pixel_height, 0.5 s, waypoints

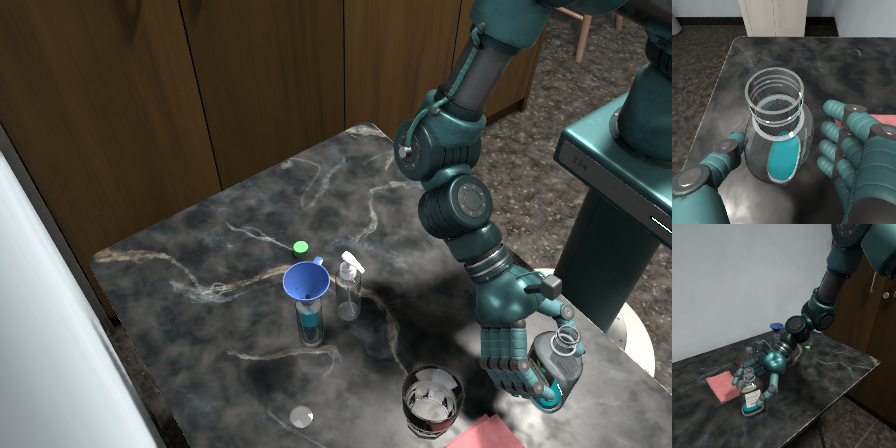R 270 788 399, 51 59 -63, -78 1 -63, 75, tips 0 -48 144, 35 45 146, 12 45 147, -12 45 147, -35 45 146. Camera 862, -1 77 63, 100 2 0

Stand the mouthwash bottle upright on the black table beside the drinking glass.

R536343095500500500502t500499500i500501500m500500500r500500500l500501500
